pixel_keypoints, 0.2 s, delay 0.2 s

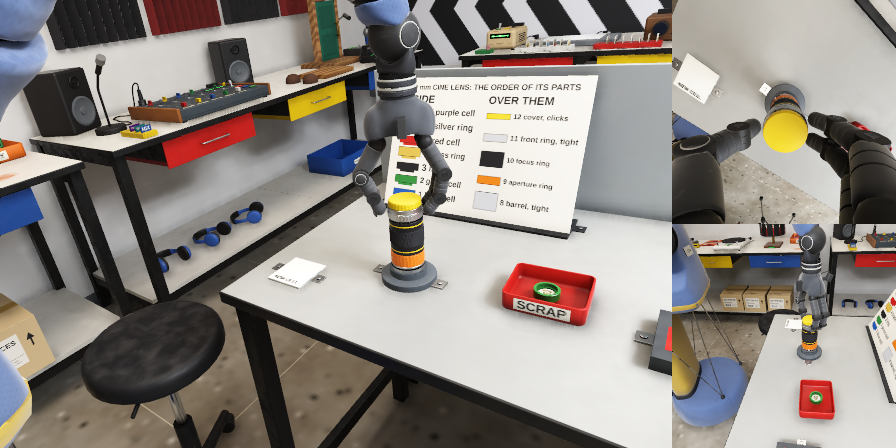R 114 -37 792, 11 90 42, 99 -9 -8, 60, tips 0 -42 176, 15 41 178, -15 40 178. Camera 468, -12 -90 -43

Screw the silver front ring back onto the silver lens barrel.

R562362501550468501583464500t500508499i500493499m500494500
